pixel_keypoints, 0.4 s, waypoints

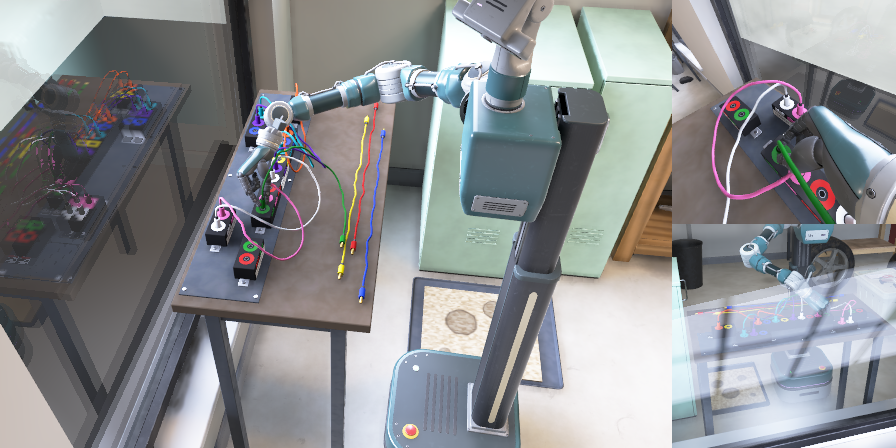R -190 -59 1592, 27 95 14, -94 29 -20, 0, tips 8 35 125, 17 54 126, 7 45 63, -10 43 56, -22 42 51. Base. Camera 1120, 0 -73 -69

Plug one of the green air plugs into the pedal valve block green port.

R413405508431470509423474509t512545476i507462475m500500500r500500500l500500500 B500500500
